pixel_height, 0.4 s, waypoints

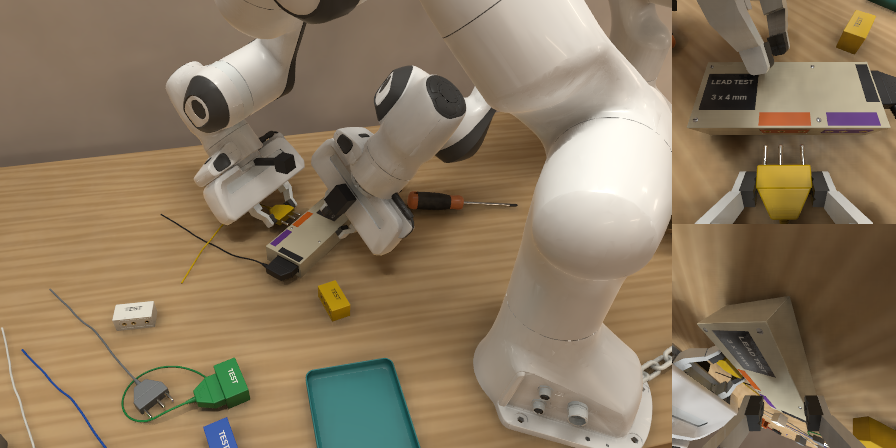R -2 579 679, -53 84 8, 54 41 -74, 34. L -102 606 735, 56 73 -40, -58 0 -81, 41. Camera 631, 0 66 76, 100 0 0

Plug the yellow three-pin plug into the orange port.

R332224037500500500500 L281212023500500500490
